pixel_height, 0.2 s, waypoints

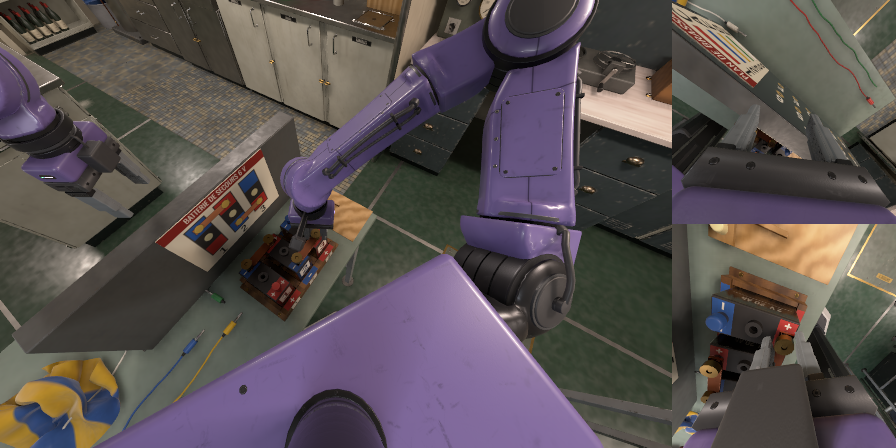R -52 523 252, 0 100 0, 100 0 -6, 32. L -384 342 245, 0 100 0, 2 0 100, 66. Base. Head -27 62. Camera 665, 0 88 47, 100 0 0

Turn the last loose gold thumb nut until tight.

R315232143500500500507 L129193323 B500500500
